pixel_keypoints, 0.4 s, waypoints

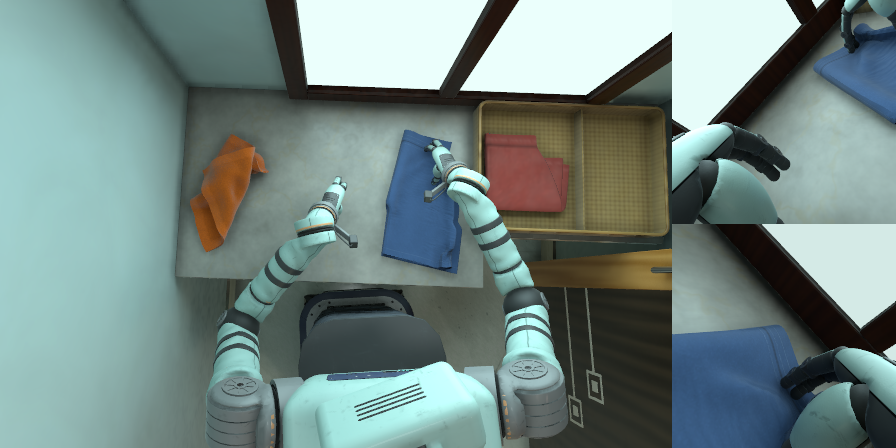R 244 -150 1257, -11 12 99, -14 -98 10, 74, tips 13 -4 105, 18 83 105, 3 83 105. L 7 -51 1181, 10 14 99, -20 97 -11, 60, tips 13 -3 105, 17 -76 105, 4 -75 105. Base. Camera 1989, 0 -11 -99

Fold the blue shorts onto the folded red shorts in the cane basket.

R617393500604438500598385500i500500500m500500500 L497452500499489500505445500t500500500i500500500m500500500
